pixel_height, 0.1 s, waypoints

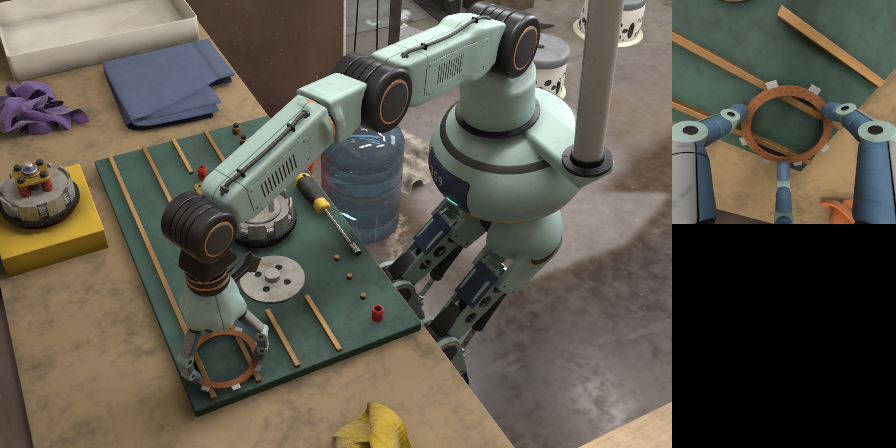R -173 897 710, 1 100 0, 43 -1 -90, 94, tips 0 -54 147, 49 27 147, -48 27 147. Base. Camera 940, 0 67 74, 100 0 0

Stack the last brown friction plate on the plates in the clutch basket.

R219343055500501501486t500510500i484492499m516492499 B500500500
